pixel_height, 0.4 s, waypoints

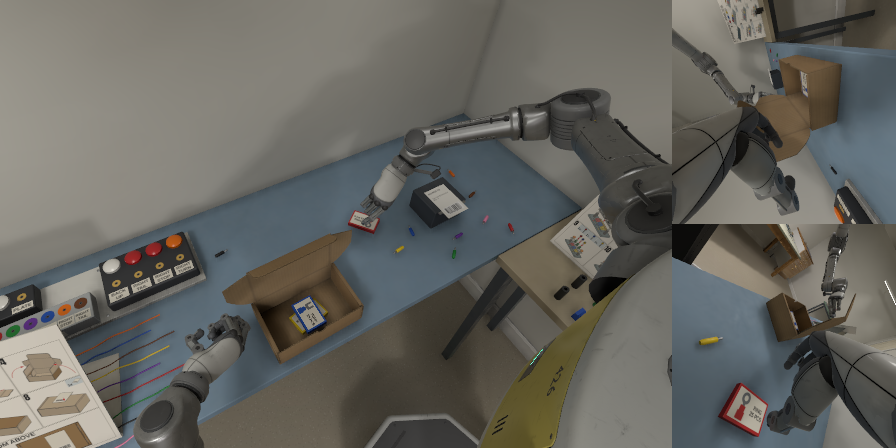R 116 830 694, -38 91 16, -46 -4 -89, 46, tips 12 8 133, 16 94 135, 7 47 80, -11 44 71. L -240 765 323, -42 39 82, -89 0 -46, 30, tips 14 -19 122, 17 -82 124, 6 -47 81, -11 -43 71. Base. Camera 927, 1 79 61, 100 -2 0

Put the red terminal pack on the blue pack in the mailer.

R366213048500491499501t501500500i500499499m500500500r500500500 L214324161500500500500t500500500m500500500r500500499 B500500500
